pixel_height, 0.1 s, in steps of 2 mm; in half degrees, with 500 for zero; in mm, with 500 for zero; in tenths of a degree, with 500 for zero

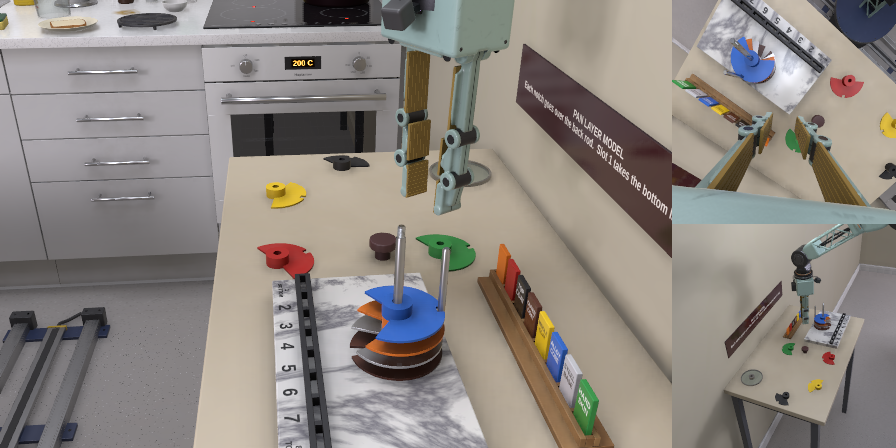R 112 341 743, -1 100 -1, -57 0 82, 46. Base. Camera 1377, 0 47 88, 100 0 0

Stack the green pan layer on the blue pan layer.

R436190502501496499500 B500500500
